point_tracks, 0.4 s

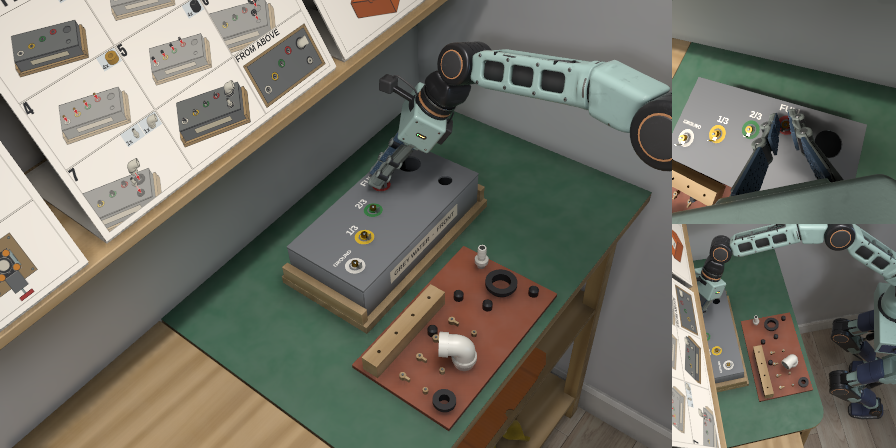R 79 -92 1405, -44 56 70, 15 -72 67, 17. Base. Camera 1871, -10 -69 -71
0: (412.7, 129.1, 1.321)
1: (377.7, 179.1, 1.393)
2: (380.0, 165.0, 1.418)
base: (0.000, 0.000, 0.000)

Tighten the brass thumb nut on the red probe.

0: (412.9, 127.5, 1.325)
1: (378.4, 176.0, 1.398)
2: (378.9, 168.4, 1.412)
